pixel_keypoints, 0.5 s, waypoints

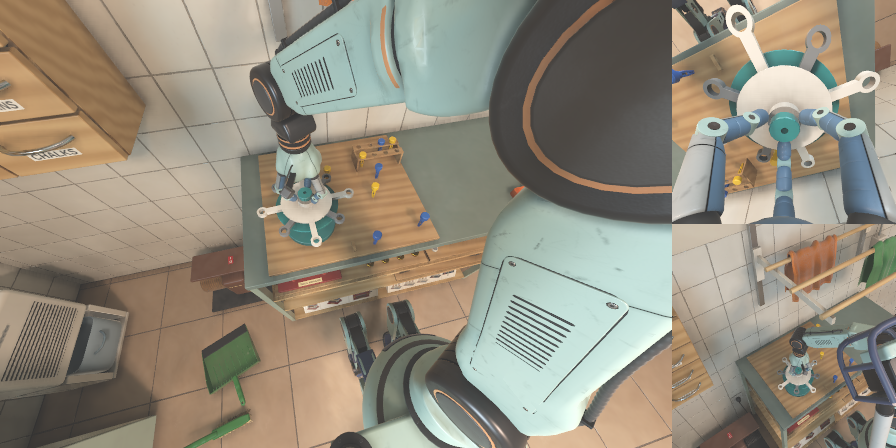R -76 -76 547, 0 49 87, -79 -53 30, 40, tips 0 -28 146, 24 14 146, -24 14 147. Base. Camera 596, 0 -50 -87

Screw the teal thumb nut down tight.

R461396501478445529458458473t500500500i500499500m501499500 B500500500
